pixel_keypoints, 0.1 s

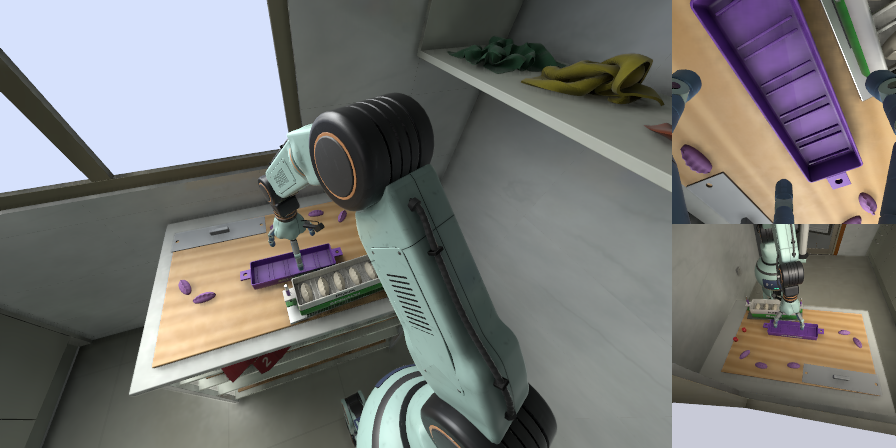R -131 73 742, 2 65 76, -66 58 -48, 136, tips 0 -77 147, 66 38 147, -66 38 147. Base. Camera 1552, 0 -65 -76

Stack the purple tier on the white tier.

R448500521474513520433559517t500500500i500500500m500500500 B500500500
